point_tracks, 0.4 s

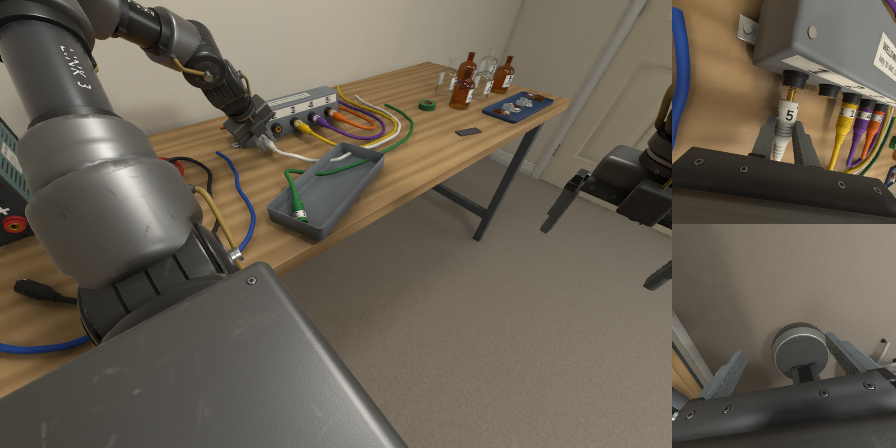R 344 32 363, 0 72 70, 62 55 -57, 110. L -191 -225 760, 20 29 94, 71 -70 6, 24. Camera 1227, 0 -72 -70
0: (676.2, 169.7, 0.279)
1: (545.7, 220.8, 0.399)
2: (661.3, 280.8, 0.326)
10: (243.2, 112.2, 0.648)
11: (271.2, 135.7, 0.762)
12: (259.6, 146.6, 0.759)

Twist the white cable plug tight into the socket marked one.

0: (676.7, 169.9, 0.279)
1: (545.9, 220.9, 0.399)
2: (661.6, 281.0, 0.326)
10: (236.7, 119.0, 0.649)
11: (267.2, 137.9, 0.760)
12: (262.8, 143.7, 0.762)
